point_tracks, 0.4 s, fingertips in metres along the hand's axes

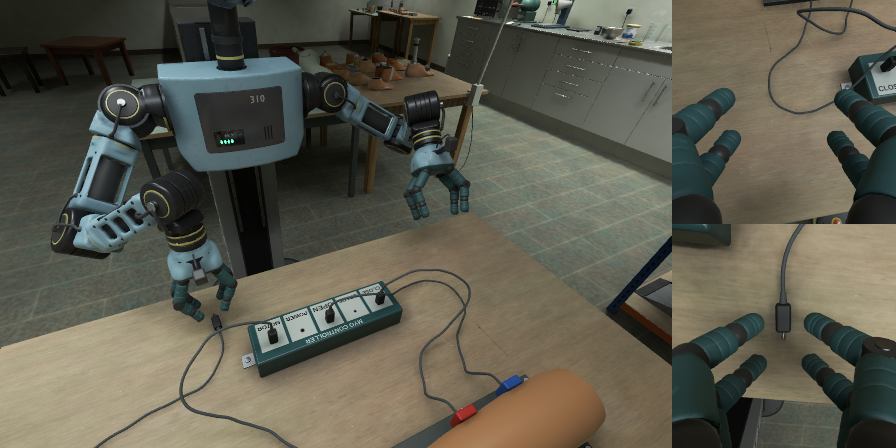R -237 149 599, 7 88 47, -86 29 -41, 28, tips 19 -22 131, 19 22 131, -19 22 131, -19 -22 131. L 217 -30 667, 15 98 -9, -97 13 -22, 72, tips 19 44 131, 19 -44 131, -19 -44 131, -19 44 131. Base. Camera 1345, 3 -78 -62
0: (190.6, 248.8, 0.543)
1: (221.8, 297.7, 0.609)
2: (195.4, 307.7, 0.590)
3 thumb: (0.019, -0.022, 0.131)
4 index: (0.019, 0.022, 0.131)
5 middle: (-0.019, 0.022, 0.131)
6 ring: (-0.019, -0.022, 0.131)
10: (428.8, 153.3, 0.678)
11: (419.0, 211.4, 0.657)
12: (458.5, 206.2, 0.677)
13 thumb: (0.019, 0.044, 0.131)
14 index: (0.019, -0.044, 0.131)
15 middle: (-0.019, -0.044, 0.131)
16 ring: (-0.019, 0.044, 0.131)
base: (0.000, 0.000, 0.000)

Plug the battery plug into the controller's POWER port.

0: (201.8, 282.3, 0.519)
1: (229.4, 320.1, 0.604)
2: (203.0, 331.1, 0.584)
4 index: (0.019, 0.023, 0.131)
5 middle: (-0.019, 0.023, 0.131)
6 ring: (-0.019, -0.023, 0.131)
10: (428.8, 153.3, 0.678)
11: (419.0, 211.4, 0.657)
12: (458.6, 206.1, 0.677)
14 index: (0.019, -0.045, 0.131)
16 ring: (-0.019, 0.045, 0.131)
